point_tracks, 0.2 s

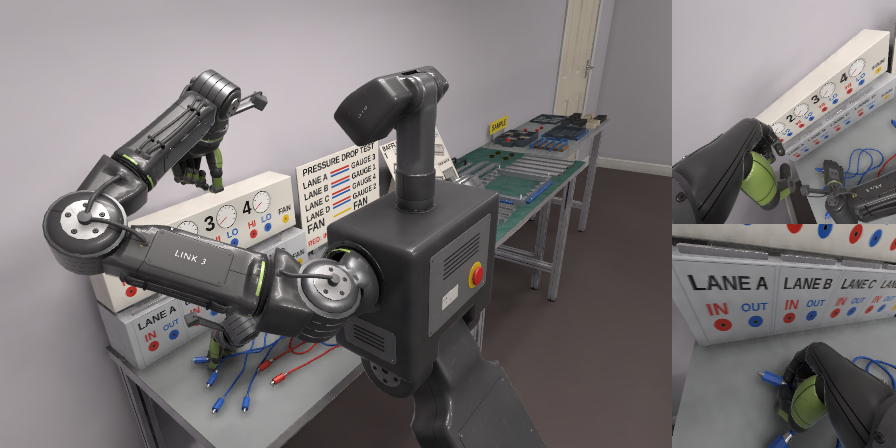R -304 336 1096, -39 87 29, -19 -39 90, 0, tips 18 37 105, 19 55 107, 7 43 71, -10 40 64, -21 39 58. L -249 -60 893, 7 91 42, 74 23 -63, 4, tips 17 -33 106, 18 -61 108, 6 -44 74, -10 -40 66, -22 -39 60. Base. Camera 738, -6 -91 -42
0: (224.6, 322.4, 1.060)
1: (208.2, 365.5, 1.087)
2: (208.7, 360.0, 1.105)
3: (0.018, 0.037, 0.105)
4: (0.019, 0.055, 0.107)
5: (0.007, 0.043, 0.071)
6: (-0.010, 0.040, 0.064)
7: (-0.021, 0.039, 0.058)
10: (196.1, 131.9, 0.843)
11: (211.5, 193.8, 0.885)
12: (204.5, 191.4, 0.900)
13: (0.017, -0.033, 0.106)
14: (0.018, -0.061, 0.108)
15: (0.006, -0.044, 0.074)
16: (-0.010, -0.040, 0.066)
17: (-0.022, -0.039, 0.060)
base: (0.000, 0.000, 0.000)

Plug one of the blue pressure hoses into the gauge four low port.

0: (223.9, 318.8, 1.056)
1: (207.5, 362.1, 1.082)
2: (208.0, 356.6, 1.100)
3: (0.018, 0.046, 0.101)
4: (0.021, 0.046, 0.102)
5: (0.007, 0.043, 0.069)
6: (-0.010, 0.040, 0.061)
7: (-0.020, 0.039, 0.056)
10: (196.0, 132.0, 0.843)
11: (211.5, 193.8, 0.885)
12: (204.4, 191.4, 0.900)
17: (-0.021, -0.039, 0.060)
